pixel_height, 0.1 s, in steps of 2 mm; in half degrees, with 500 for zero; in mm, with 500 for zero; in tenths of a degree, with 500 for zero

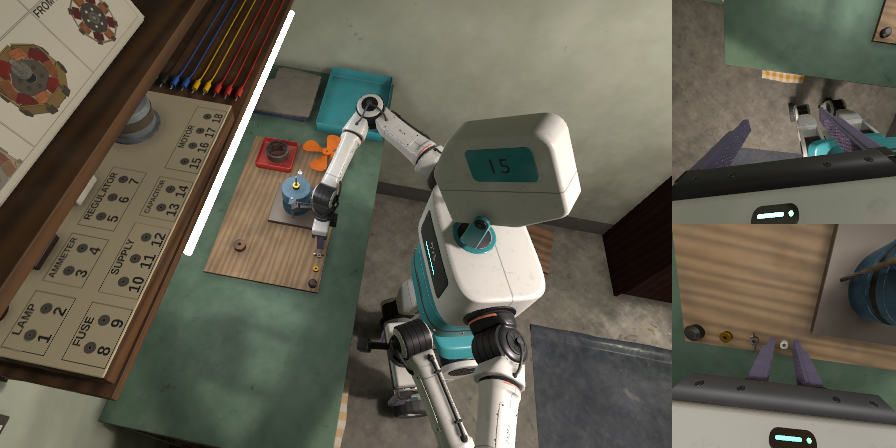R 27 1237 721, 0 100 0, 17 0 99, 32. L 190 1023 240, 0 100 0, -9 0 100, 128. Base. Camera 2103, 5 84 54, 100 -6 0

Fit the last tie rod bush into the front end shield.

R321240433500500500468 L388370540 B500500500
